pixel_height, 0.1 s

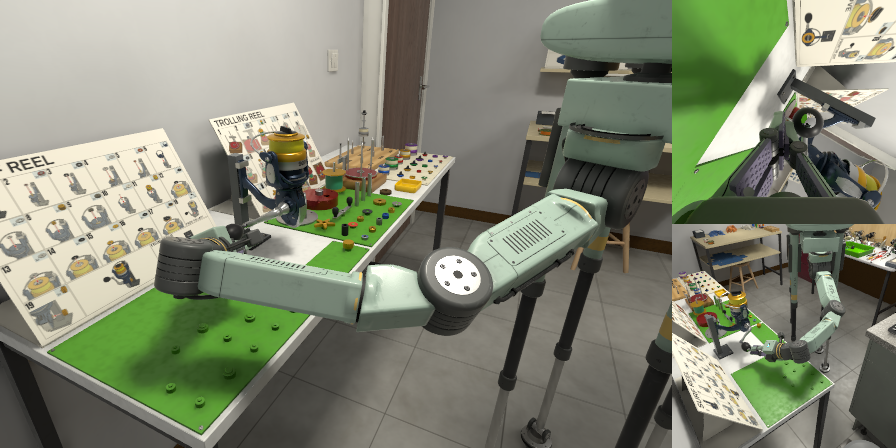R -194 360 695, 5 37 93, -40 -84 35, 0. Base. Camera 431, 0 41 91, 100 -1 0

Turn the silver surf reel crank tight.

R217226113499499501501 B500500500
